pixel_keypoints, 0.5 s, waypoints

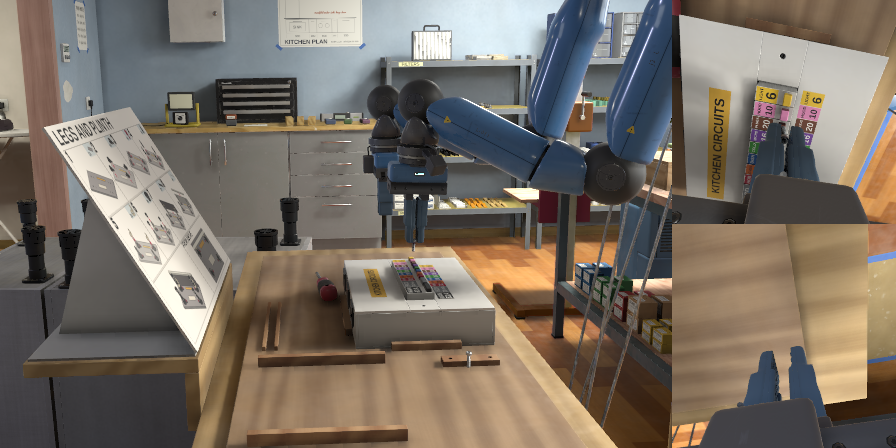R 105 -33 1620, 1 98 20, -4 -20 98, 14. L 134 18 1292, -2 98 22, 100 1 5, 7. Base. Camera 414, -1 -98 -20

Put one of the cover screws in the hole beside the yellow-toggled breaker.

L563424548569523546558523547 B500500500
